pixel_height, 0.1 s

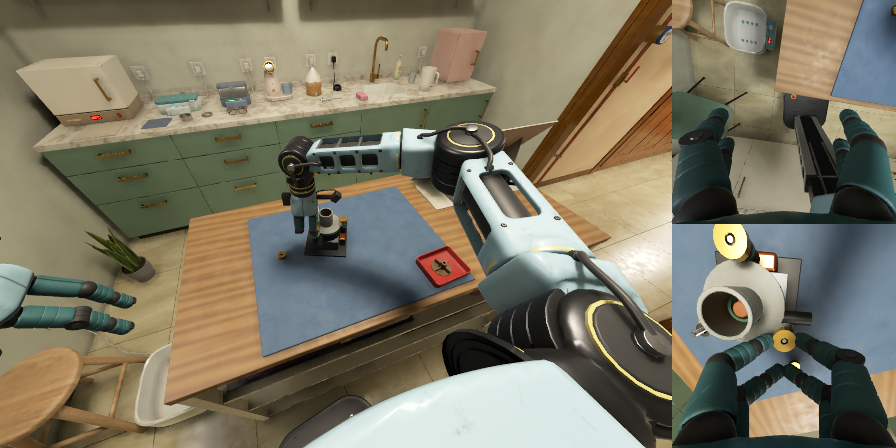R -77 465 423, 0 100 0, 3 0 -100, 18, tips 19 -16 130, 19 17 131, -19 6 127, -19 -6 127. L -329 285 82, 0 100 0, 88 0 47, 112, tips 19 66 131, 19 -66 131, -19 -66 131, -19 66 131. Base. Head -28 47. Camera 580, 0 73 69, 100 0 0

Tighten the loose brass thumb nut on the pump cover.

R307228116500486500499t500499500i500502500m500501500r500498500 L054339296 B500500500 E501500
